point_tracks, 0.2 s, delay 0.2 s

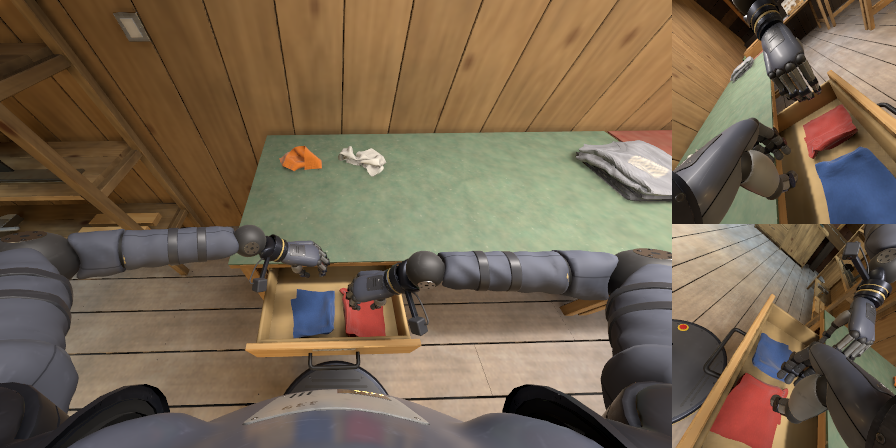R 79 217 595, 4 62 78, -99 -5 10, 24, tips 15 27 124, 21 66 125, 4 66 126, -12 67 121, -28 69 109. L -65 144 652, 14 59 79, -98 21 2, 24, tips 15 -27 124, 21 -66 125, 4 -66 125, -12 -67 122, -27 -69 109. Base. Head 0 52. Camera 1453, 0 -62 -79
0: (367.8, 286.5, 0.501)
1: (373.0, 305.2, 0.593)
2: (356.2, 303.8, 0.597)
3: (0.015, 0.027, 0.124)
4: (0.021, 0.066, 0.125)
5: (0.004, 0.066, 0.126)
6: (-0.012, 0.067, 0.121)
7: (-0.028, 0.069, 0.109)
10: (302.0, 252.2, 0.557)
11: (305.4, 273.9, 0.653)
12: (320.2, 270.8, 0.652)
13: (0.015, -0.027, 0.124)
14: (0.021, -0.066, 0.125)
15: (0.004, -0.066, 0.125)
16: (-0.012, -0.067, 0.122)
17: (-0.027, -0.069, 0.109)
base: (0.000, 0.000, 0.000)
head: (0.000, 0.907)

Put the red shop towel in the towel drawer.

0: (350.8, 301.5, 0.538)
1: (360.6, 315.5, 0.631)
2: (345.0, 316.3, 0.634)
4: (0.021, 0.067, 0.126)
10: (328.8, 264.1, 0.600)
11: (326.7, 282.6, 0.696)
12: (340.8, 281.5, 0.694)
